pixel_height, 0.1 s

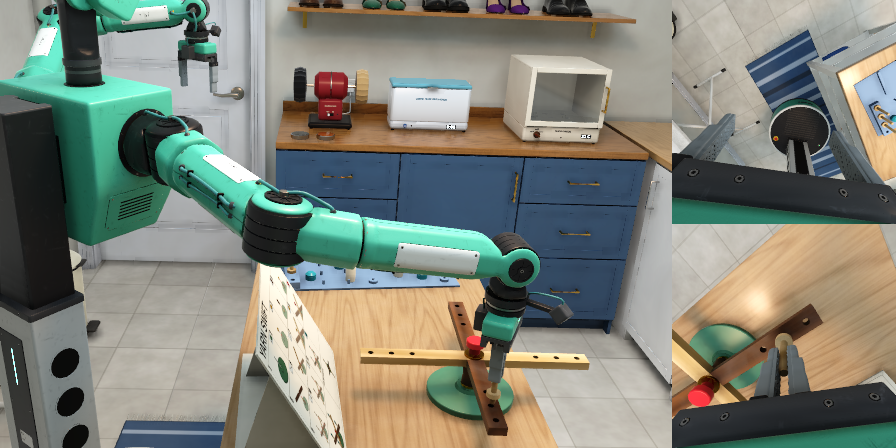R 294 660 1012, 0 100 0, -41 0 -91, 9. L -379 387 2016, 0 100 0, 80 0 -60, 110. Base. Camera 818, 1 37 93, 100 -4 0

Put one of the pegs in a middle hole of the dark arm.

R494374151500500500491 L198084431 B500500500
